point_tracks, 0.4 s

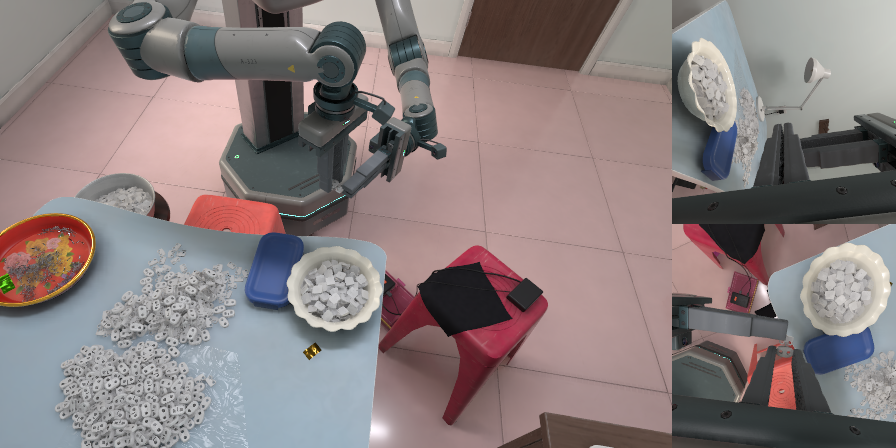R -9 -85 797, -5 60 80, -62 61 -50, 23. L 28 -68 798, -62 60 -50, 5 -60 -80, 2. Camera 775, 5 -60 -80
0: (332.7, 130.1, 0.702)
1: (337.1, 172.7, 0.808)
2: (323.1, 185.2, 0.786)
10: (384.5, 154.9, 0.858)
11: (349.7, 183.6, 0.789)
12: (348.9, 191.3, 0.807)

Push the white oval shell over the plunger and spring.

0: (334.9, 130.9, 0.700)
1: (335.3, 176.9, 0.800)
2: (328.8, 182.7, 0.790)
10: (384.6, 154.9, 0.858)
11: (349.8, 183.9, 0.790)
12: (349.0, 191.0, 0.806)
